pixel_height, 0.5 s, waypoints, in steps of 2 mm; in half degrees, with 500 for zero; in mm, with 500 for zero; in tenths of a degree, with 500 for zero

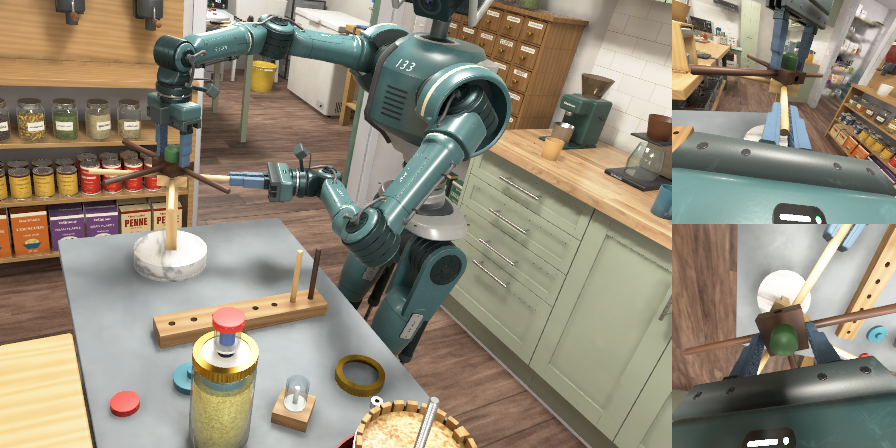R -272 453 1076, 1 100 1, 81 0 -59, 59. L -144 497 1101, -98 1 -19, -19 0 98, 11. Base. Camera 1518, 7 46 89, 99 -16 0

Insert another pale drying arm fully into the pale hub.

R172154533500500500490 L235178510500500500516 B500500500
